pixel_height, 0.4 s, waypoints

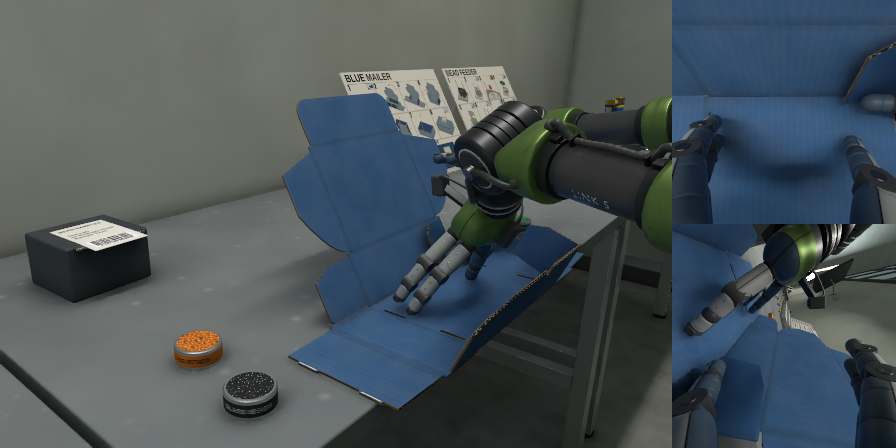R 171 220 786, -76 7 -64, -12 -99 3, 126, tips 0 -74 146, 12 74 147, -12 74 147. L 146 298 683, -34 89 29, 71 4 71, 126, tips 0 75 146, 12 -74 147, -12 -73 147. Base. Camera 317, 0 30 95, 100 -1 0

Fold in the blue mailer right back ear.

R479195111509502507480t500513499i500487499m500487499 L448255061499500499484t500491503m500523506 B500500500
